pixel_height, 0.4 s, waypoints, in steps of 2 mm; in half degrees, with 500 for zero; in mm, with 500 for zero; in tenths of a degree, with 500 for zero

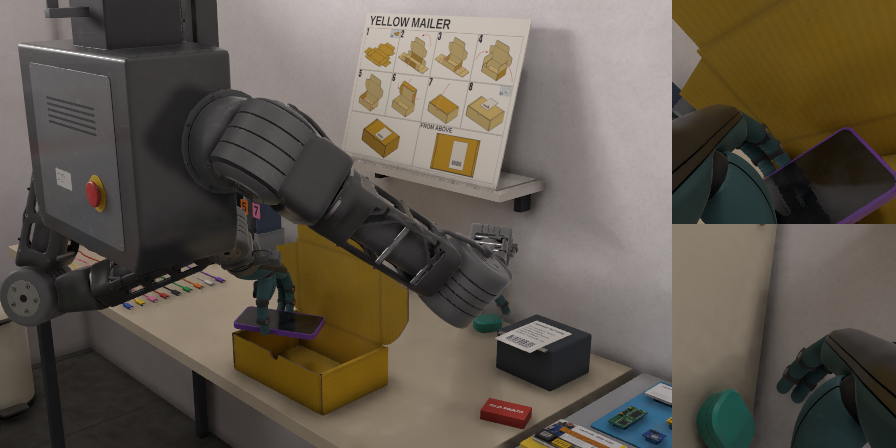R 299 619 1542, 46 84 29, -37 -11 92, 66, tips 15 7 125, 24 87 126, 6 87 125, -10 40 66. L -113 579 1370, 7 100 6, -35 8 -93, 67, tips 14 -6 124, 23 -89 125, 6 -88 125, -10 -43 56. Base. Camera 1440, 0 29 96, 100 1 0

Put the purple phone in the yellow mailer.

R492298411500500500501t500500500i500501500m500500500r500500500 L296331421494534502485t501480498i499512500m500510499r500500500 B500500500
